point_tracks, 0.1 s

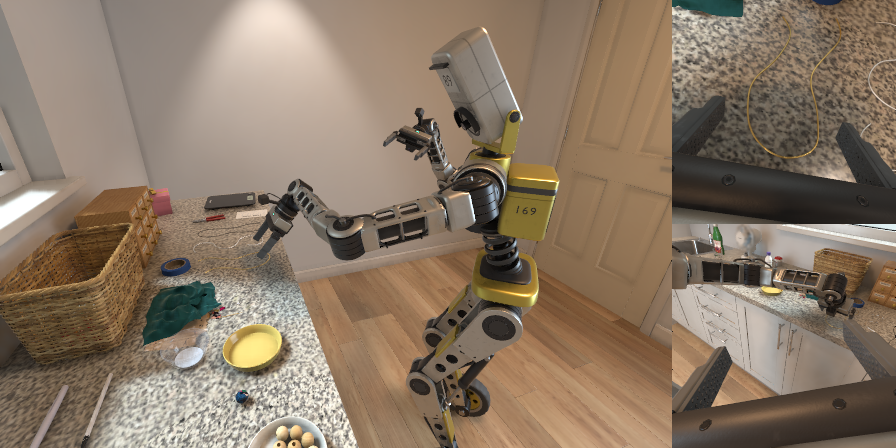R 223 -255 1090, -59 54 -60, -80 -47 37, 110. L -235 65 983, -61 78 12, -31 -39 87, 110. Camera 507, -2 -91 -41
0: (415.9, 135.1, 1.162)
1: (417.5, 155.9, 1.066)
2: (384.1, 141.3, 1.114)
10: (281.7, 213.6, 0.968)
11: (256.4, 235.3, 1.039)
12: (260.9, 254.1, 0.926)

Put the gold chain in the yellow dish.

0: (416.0, 135.2, 1.162)
1: (417.6, 156.0, 1.066)
2: (384.1, 141.3, 1.114)
10: (280.4, 215.9, 0.974)
11: (255.3, 238.0, 1.043)
12: (260.8, 256.6, 0.931)
